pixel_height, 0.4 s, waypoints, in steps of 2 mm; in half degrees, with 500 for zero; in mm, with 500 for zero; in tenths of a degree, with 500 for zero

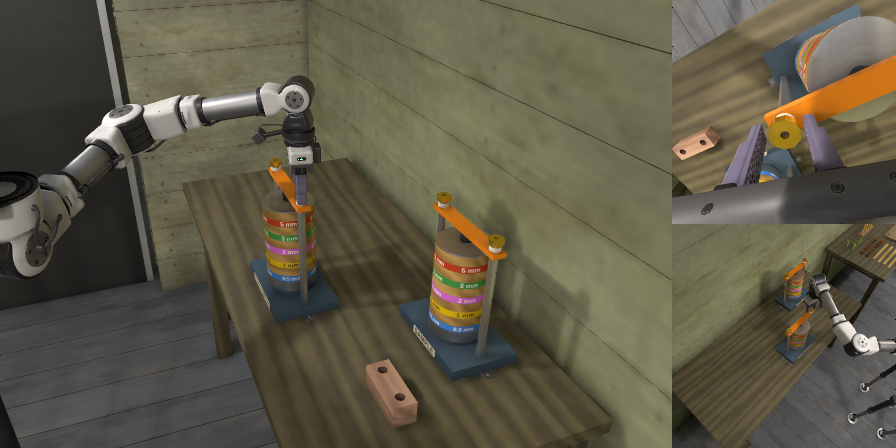R -79 596 1205, 0 100 0, -14 0 99, 40. Base. Camera 1673, 0 49 87, 100 0 0

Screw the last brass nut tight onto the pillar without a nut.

R300193538500467500500 B500500500
